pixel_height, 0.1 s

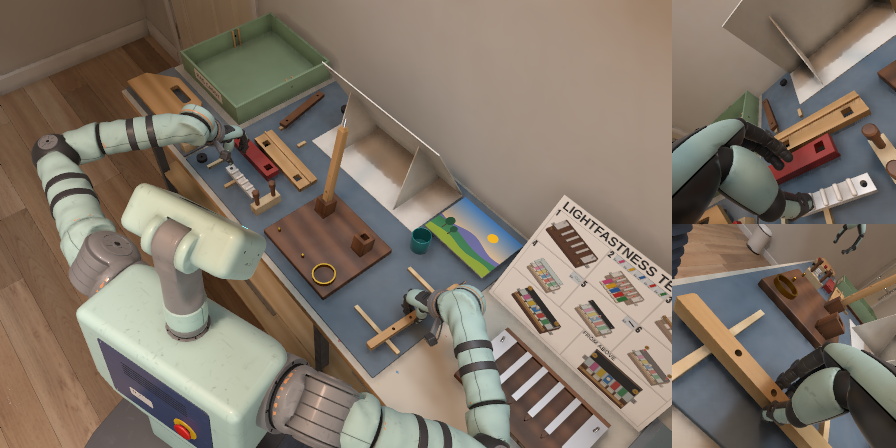R 189 1158 575, 0 100 -1, -62 0 78, 12, tips 13 27 106, 18 52 107, 1 51 107. L -240 1039 961, -1 100 0, -53 0 -85, 36, tips 13 -15 105, 18 -63 105, 4 -64 105. Base. Camera 1192, 1 81 58, 100 -1 0

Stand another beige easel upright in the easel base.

R413310055502500498488t502535485i499484494m502487494 L236154153500500500501t500500500i500500500m500500500 B500500500
